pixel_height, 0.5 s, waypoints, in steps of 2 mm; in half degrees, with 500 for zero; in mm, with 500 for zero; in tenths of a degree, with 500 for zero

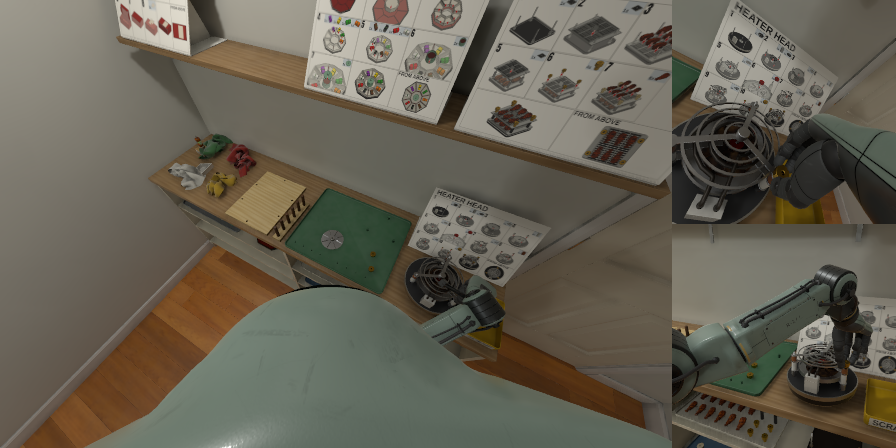R 442 797 230, 0 100 -1, 77 0 64, 16, tips 20 38 148, 31 72 150, 8 74 149, -13 51 68. Base. Camera 1807, 0 83 56, 100 0 0

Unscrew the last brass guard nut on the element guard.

R461296505500419501485t499513496i499494498m500495498r500500500 B500500500
